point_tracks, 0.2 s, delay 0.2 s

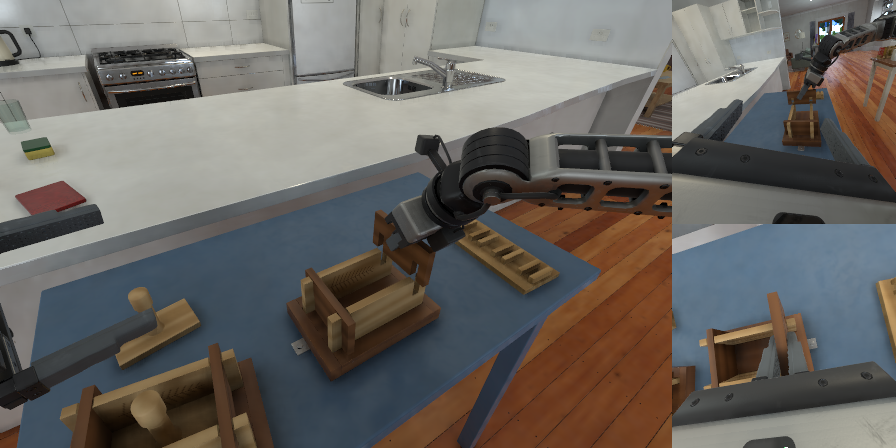R 99 26 513, -29 40 87, 86 -30 42, 11. L -193 37 279, 72 -34 60, 62 71 -35, 110. Base. Camera 445, 0 -82 -57
0: (442.3, 205.0, 0.409)
1: (390.5, 242.7, 0.507)
2: (406.0, 236.3, 0.520)
10: (-107.4, 345.1, 0.207)
11: (140.5, 328.6, 0.256)
12: (82.6, 213.1, 0.301)
base: (0.000, 0.000, 0.000)

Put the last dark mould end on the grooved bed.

0: (438.4, 221.4, 0.423)
1: (391.6, 253.8, 0.523)
2: (401.4, 249.6, 0.532)
